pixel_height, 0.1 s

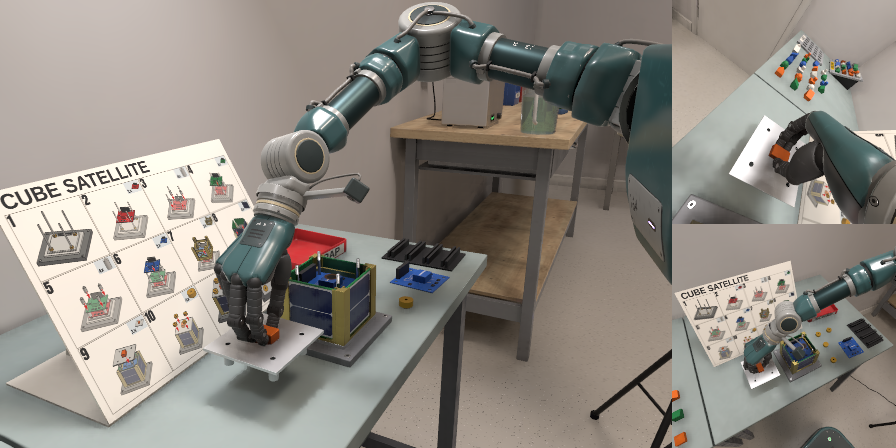R -93 336 607, 0 100 0, -48 0 -88, 15, tips 15 33 124, 23 62 125, 7 62 125, -10 43 56, -22 41 51. Base. Camera 420, 0 31 95, 100 1 0

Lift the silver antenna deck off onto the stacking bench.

R264344061500500501486t502519493i499491497m499491496r500500500l500500500 B500500500
